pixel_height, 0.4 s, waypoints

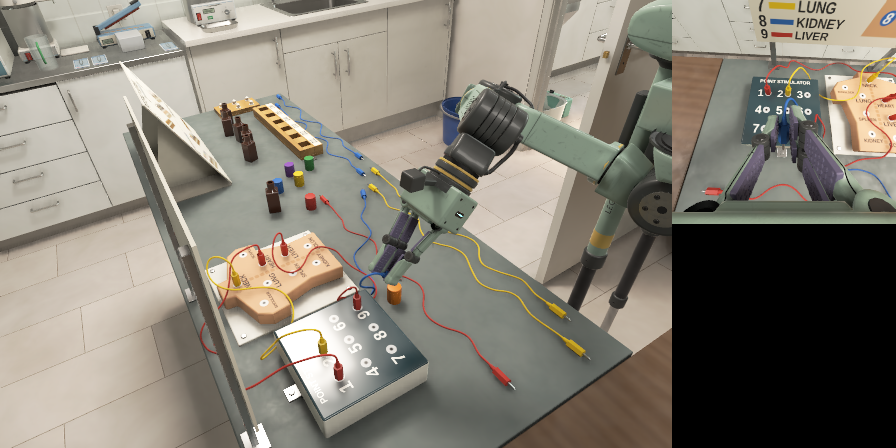R 50 439 464, -58 74 -34, -52 -2 85, 13. Base. Camera 611, -4 60 80, 100 7 0

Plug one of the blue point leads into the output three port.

R326276169475461529498 B500500500
